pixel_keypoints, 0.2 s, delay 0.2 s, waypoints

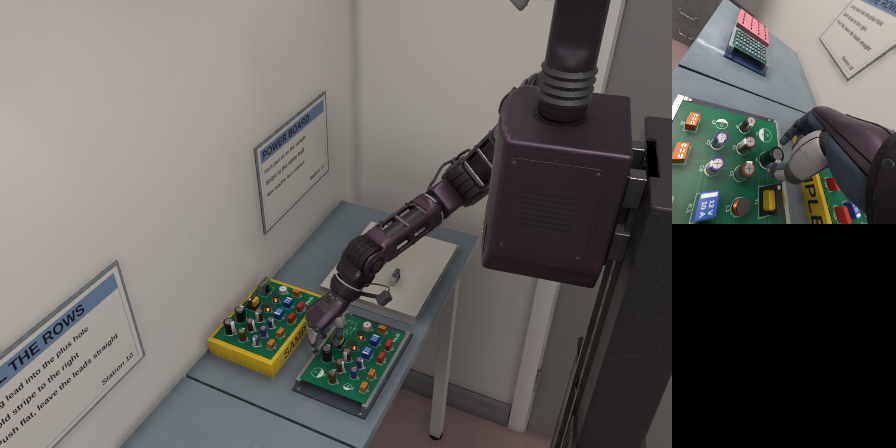R -19 240 1266, 1 83 56, -86 30 -42, 17, tips 13 18 104, 13 61 106, 5 36 62, -9 34 55, -18 34 48. Base. Camera 1792, -3 -81 -59

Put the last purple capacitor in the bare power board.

R493573523504640519485645525t500500500i500501500m500500500r500500501l501500501 B500500500
